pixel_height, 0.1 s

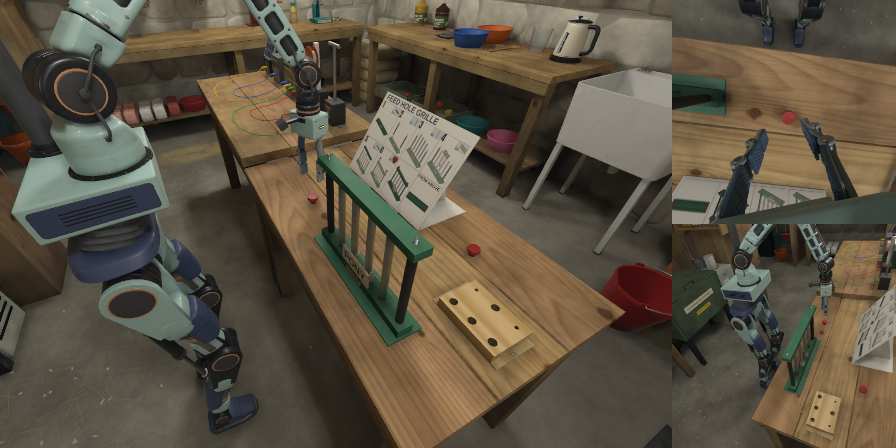R -80 494 827, -1 100 -1, -76 0 65, 59. Base. Camera 621, -1 65 76, 100 1 0

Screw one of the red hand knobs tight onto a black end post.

R311177099501486499500 B500500500
